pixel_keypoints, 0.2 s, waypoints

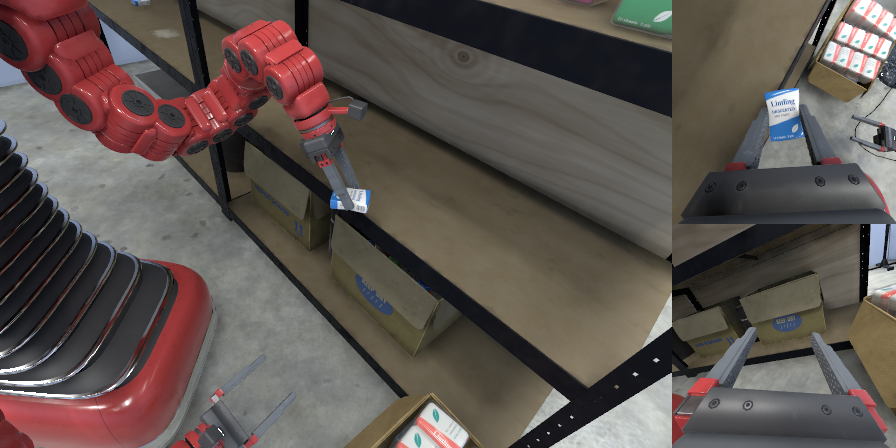R -119 301 698, 64 -44 62, 65 74 -14, 80. L 29 -55 683, 41 76 50, -28 63 -73, 43. Camera 1028, 6 -72 -69

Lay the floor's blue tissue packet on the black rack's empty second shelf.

R386803500422699500454761500 L515363546538453554540428546
